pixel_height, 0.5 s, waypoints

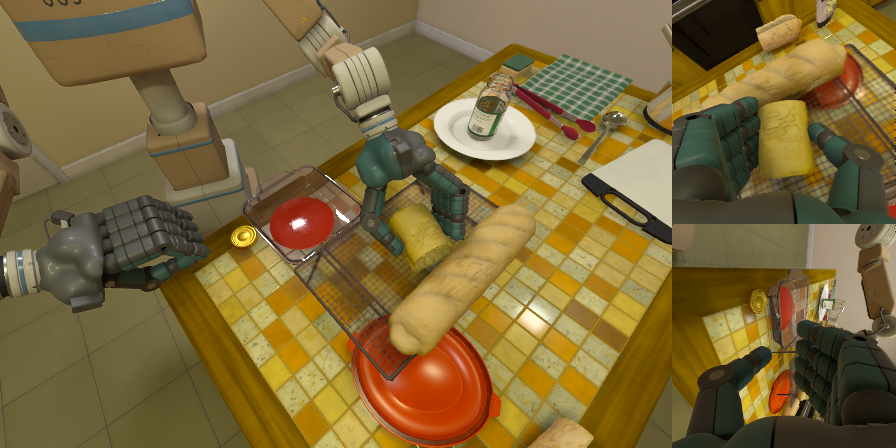R -280 444 274, 71 51 48, 42 -86 29, 34, tips 0 -32 180, 43 28 184, 14 28 184, -14 28 184, -43 28 184. L 126 453 302, 37 71 -60, -93 24 -29, 68, tips 0 49 180, 43 -46 183, 14 -46 183, -14 -46 183, -43 -46 183. Camera 588, -3 81 58, 100 4 0

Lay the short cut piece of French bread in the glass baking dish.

R182247144500500500499t500500500i500501500m500500500r500500500l500500500 L418228140500500500484t500497500i500502500m500502500r500502500l500502500
